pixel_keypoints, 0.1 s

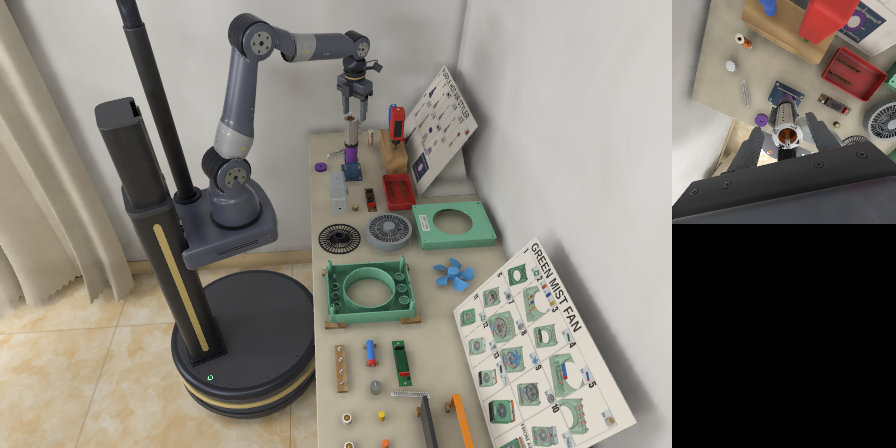R 60 -359 1518, 2 73 68, 73 45 -51, 62. Base. Camera 1764, -3 -73 -68

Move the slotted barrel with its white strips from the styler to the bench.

R518298516508342515527354515
